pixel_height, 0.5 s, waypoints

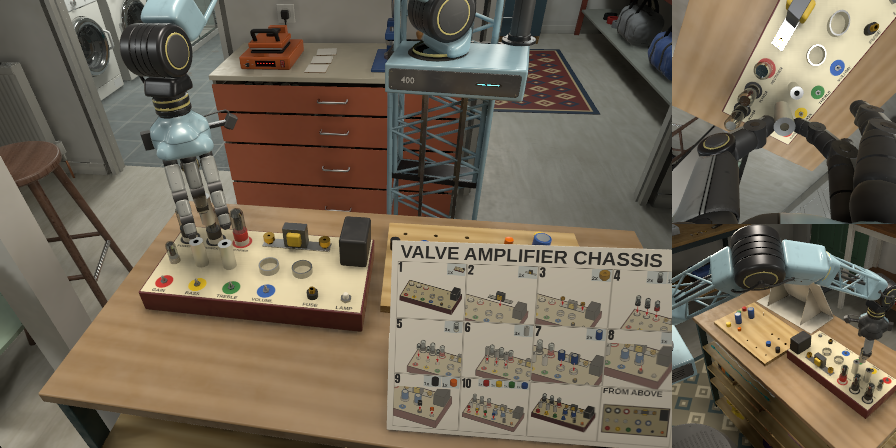R -286 495 741, 3 100 -5, 37 -6 -93, 19, tips 0 -23 175, 30 95 176, 0 20 177, -30 95 177. Base. Camera 708, -3 61 79, 100 5 0

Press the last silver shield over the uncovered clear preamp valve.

R156212185500483501485t500524489i500500500m500463481r500500500 B500500500
